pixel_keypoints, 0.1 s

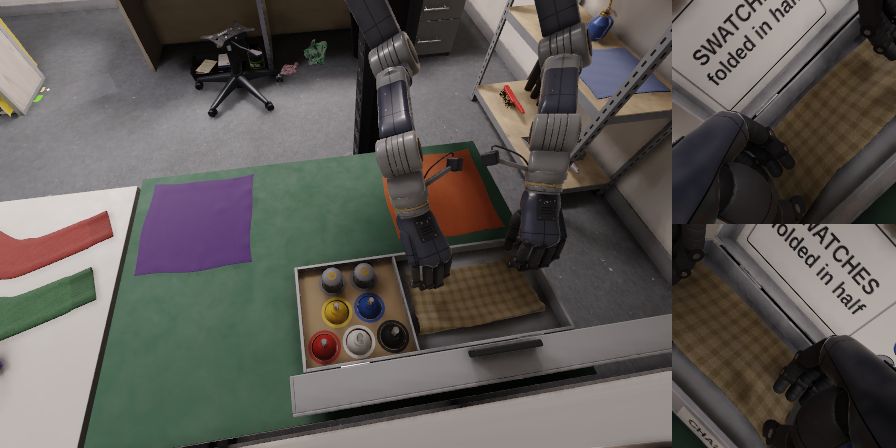R 176 89 635, 5 62 78, 40 70 -59, 26, tips 15 26 124, 21 67 125, 4 68 125, -12 68 121, -27 70 109. L 354 60 651, 0 63 77, 8 -77 63, 26, tips 15 -26 125, 21 -67 126, 4 -68 126, -13 -68 122, -28 -69 109. Base. Camera 638, -1 -54 -84

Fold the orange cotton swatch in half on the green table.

R599494481581540483596568481t500500500i500501500m500500500r500500500l500499500 L707469480673517485680548477t500500500i500499500m500500500r500500500 B500500500
